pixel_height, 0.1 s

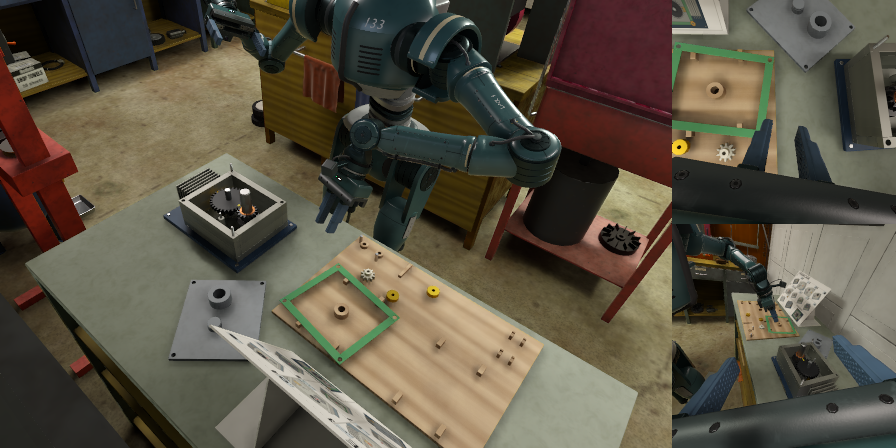R -222 453 1121, 41 25 -87, -77 -41 -48, 110. L 0 663 706, -38 87 -31, -58 3 81, 28. Base. Camera 800, 2 69 73, 100 -3 0

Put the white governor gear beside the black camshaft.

R240044347 L348235121506494495500
